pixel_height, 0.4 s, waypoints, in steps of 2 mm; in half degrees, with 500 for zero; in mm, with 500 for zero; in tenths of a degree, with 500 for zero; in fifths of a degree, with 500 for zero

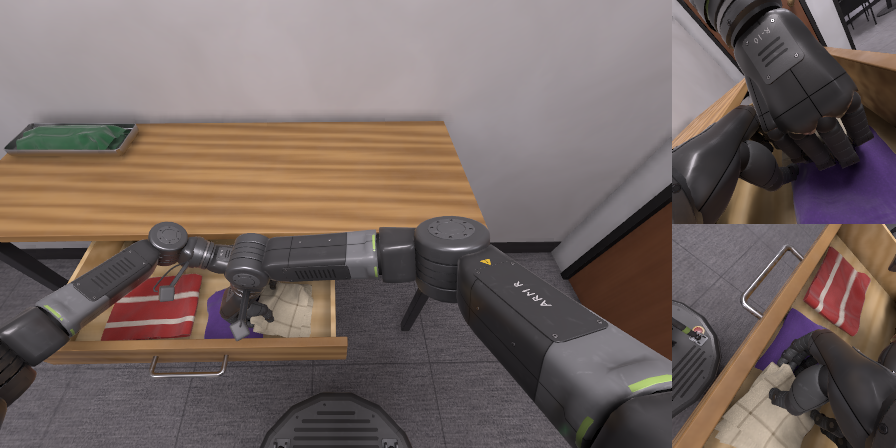R -165 639 233, 35 94 0, -94 35 -1, 31, tips 15 24 124, 21 69 125, 4 70 125, -12 70 122, -27 72 109. L -168 640 315, 37 93 -4, -93 37 -3, 30, tips 15 -25 124, 21 -69 125, 4 -69 125, -12 -70 122, -28 -71 109. Base. Head 0 50. Camera 1379, 0 79 61, 100 0 0

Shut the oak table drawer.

R243312386500500517501t500499500i500500500m500500500r500500500l500500500 L249276387500501516499t500500500i500500500m500500500r500500500l500500500 B500500500
